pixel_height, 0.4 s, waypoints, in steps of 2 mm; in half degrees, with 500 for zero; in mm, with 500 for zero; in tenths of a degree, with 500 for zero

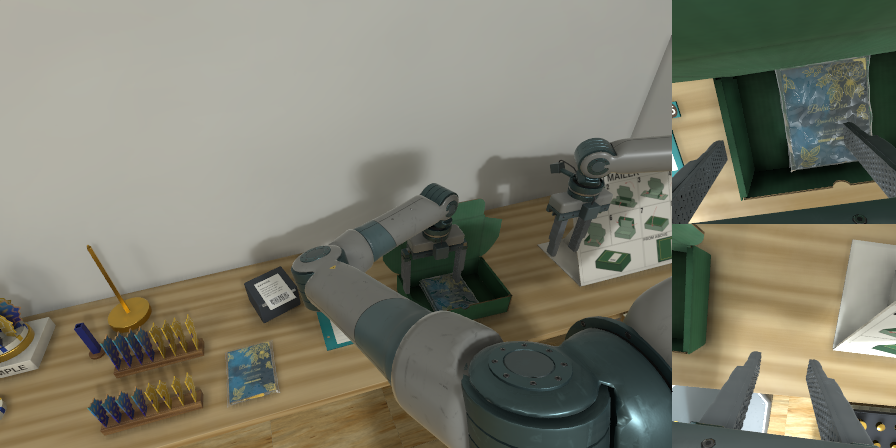R 527 703 762, 0 100 1, 98 0 21, 50. L 191 770 733, 1 100 0, 98 -1 21, 128. Base. Camera 1645, -5 60 80, 100 8 0

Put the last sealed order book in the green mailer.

R562247471500500500500 L370297437499500500500 B500500500
